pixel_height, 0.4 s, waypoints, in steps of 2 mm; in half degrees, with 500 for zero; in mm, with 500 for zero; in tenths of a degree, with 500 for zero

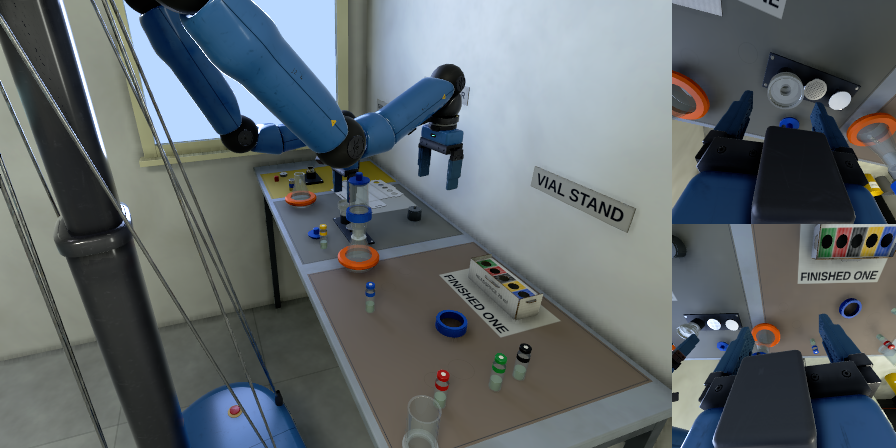R 242 359 943, 0 100 0, 46 0 -89, 94. L 18 509 1211, -1 100 0, 44 0 -90, 84. Base. Camera 1419, -1 46 89, 100 2 0

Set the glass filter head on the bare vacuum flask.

R436176530 L345205432500500499500 B500500500
